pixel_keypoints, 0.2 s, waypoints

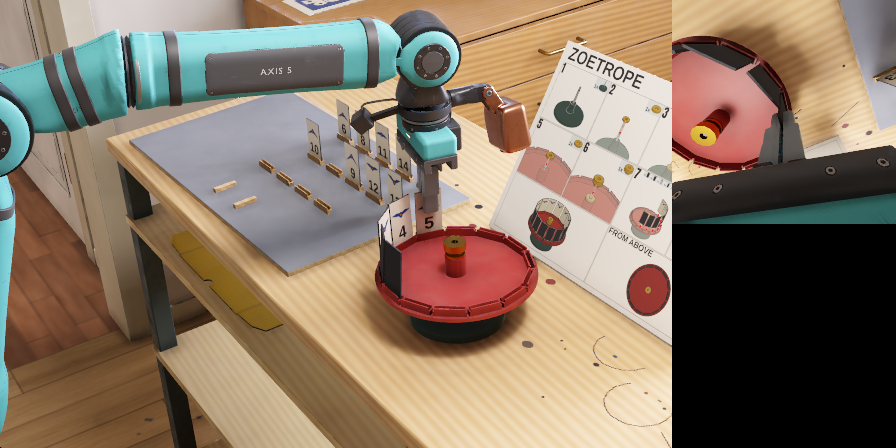R 128 -30 1542, 8 86 50, -28 -47 84, 2. Camera 888, -8 -86 -51

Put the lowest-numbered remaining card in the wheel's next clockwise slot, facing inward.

R588347500596474496587456504
